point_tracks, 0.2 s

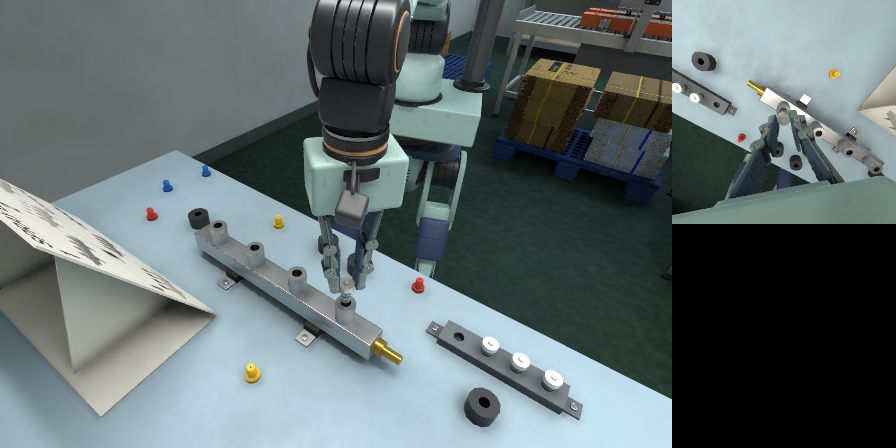R 14 65 480, -2 77 64, -98 11 -17, 21. Base. Camera 496, 3 -77 -63
0: (350.6, 197.5, 0.403)
1: (361.0, 271.1, 0.483)
2: (330.5, 275.3, 0.476)
base: (0.000, 0.000, 0.000)

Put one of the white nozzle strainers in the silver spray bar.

0: (350.3, 203.0, 0.408)
1: (353.0, 276.2, 0.486)
2: (338.1, 278.2, 0.483)
